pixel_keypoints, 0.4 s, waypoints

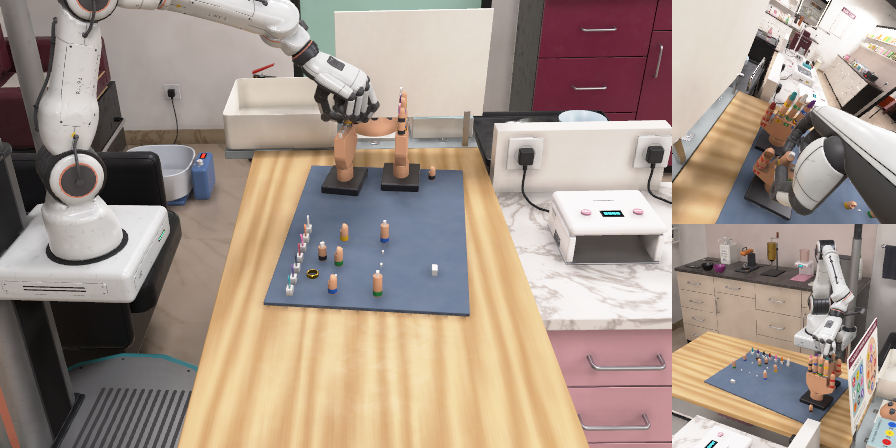R 31 -235 1748, 8 79 61, 97 8 -23, 10, tips 25 43 155, 26 85 157, 9 64 89, -15 61 80, -31 59 72. Base. Camera 823, -2 -86 -50

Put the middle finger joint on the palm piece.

R508259488504328489520330488t499494500i498511499m500497512r500498507l501496509 B500500500
